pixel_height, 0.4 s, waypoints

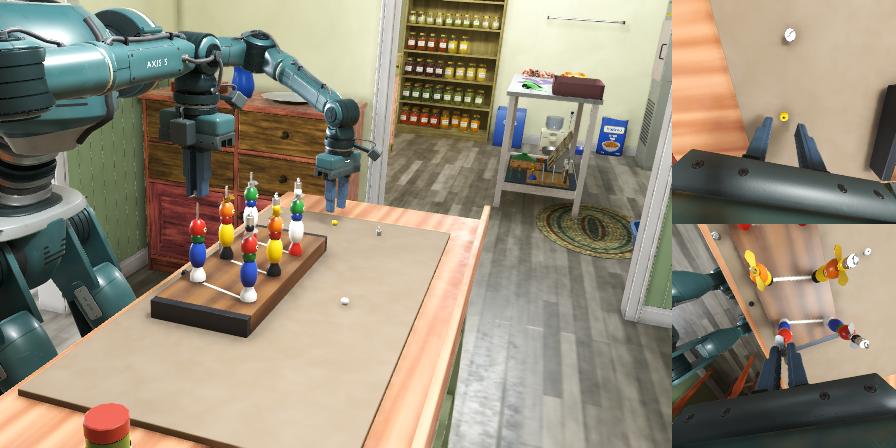R -203 302 1000, 0 100 0, 91 0 -42, 10. L 27 447 1414, 0 100 0, -60 0 -80, 32. Base. Camera 508, 2 33 94, 100 -6 0

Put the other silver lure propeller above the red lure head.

R196187205500500500490 L335206055500500499500 B500500500
